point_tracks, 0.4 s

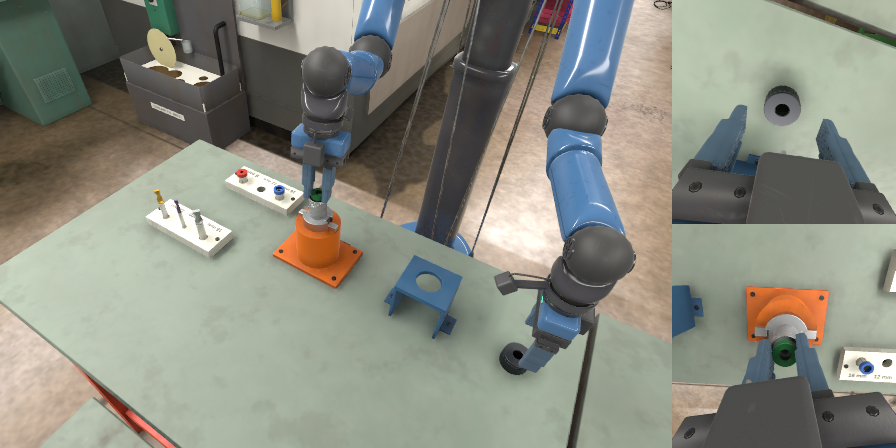R -35 -61 774, -9 80 59, -95 -25 20, 26. L 331 198 684, -3 71 71, -43 63 -65, 76. Base. Camera 694, 3 -71 -71
0: (320.8, 132.0, 0.704)
1: (328.0, 193.9, 0.770)
2: (305.3, 188.4, 0.779)
10: (562.8, 299.7, 0.599)
11: (528.9, 365.4, 0.653)
12: (535.3, 318.4, 0.715)
base: (0.000, 0.000, 0.000)

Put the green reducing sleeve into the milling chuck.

0: (320.7, 132.8, 0.704)
1: (331.7, 195.5, 0.769)
2: (301.6, 188.1, 0.781)
10: (562.6, 299.9, 0.599)
11: (528.8, 365.5, 0.653)
12: (535.2, 318.6, 0.715)
